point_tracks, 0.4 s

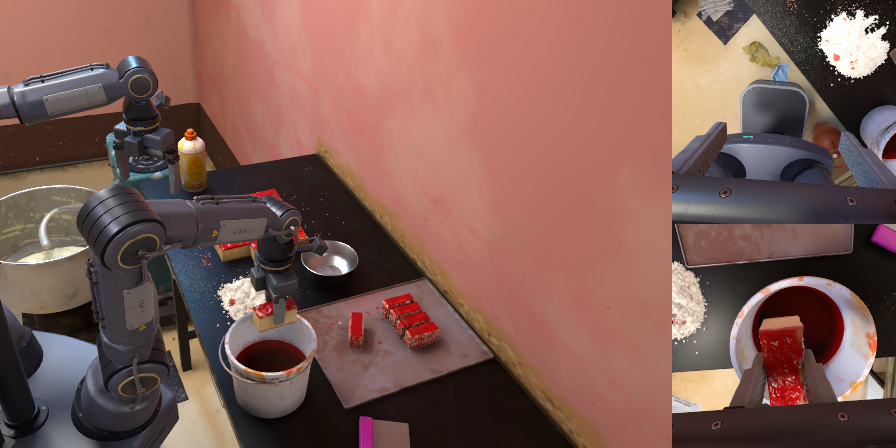R -121 173 1199, -7 82 58, 43 54 -72, 32. L -389 -91 1264, -7 82 57, 94 25 -24, 110. Camera 1039, 7 -82 -57
0: (274.6, 263.3, 1.130)
1: (269.4, 302.0, 1.218)
2: (278.9, 319.1, 1.180)
10: (142.2, 127.3, 1.195)
11: (175.9, 186.9, 1.248)
12: (121.9, 172.5, 1.279)

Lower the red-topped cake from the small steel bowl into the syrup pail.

0: (269.2, 272.1, 1.109)
1: (264.2, 311.2, 1.197)
2: (273.7, 328.7, 1.159)
10: (141.9, 127.4, 1.195)
11: (175.7, 186.9, 1.248)
12: (121.8, 172.5, 1.279)
